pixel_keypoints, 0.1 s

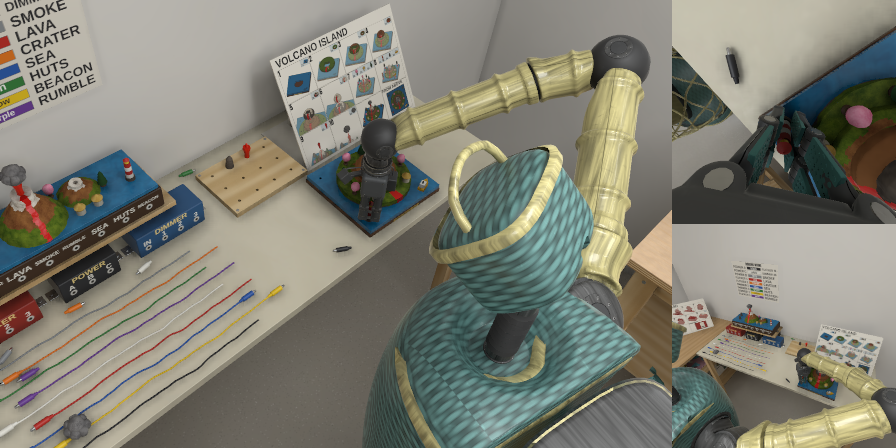R 81 -31 1545, -6 64 76, 15 -75 64, 12. Base. Camera 1204, 6 -65 -76

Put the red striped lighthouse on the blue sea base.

R538428502532486503533475500 B500500500
